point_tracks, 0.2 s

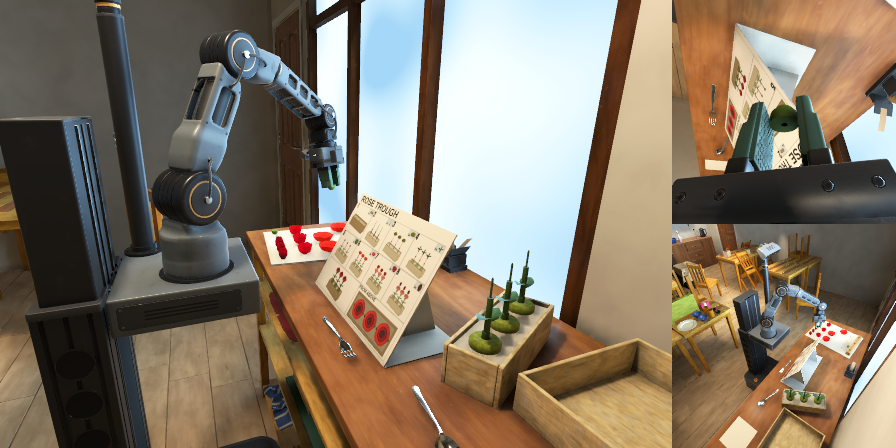R -16 -122 1153, 15 97 17, 62 -23 75, 24. Base. Camera 500, 0 -96 -28
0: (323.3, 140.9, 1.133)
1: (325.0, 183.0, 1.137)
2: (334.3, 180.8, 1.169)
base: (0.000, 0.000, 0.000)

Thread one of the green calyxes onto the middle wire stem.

0: (336.4, 130.6, 1.081)
1: (340.9, 174.2, 1.092)
2: (345.2, 173.3, 1.107)
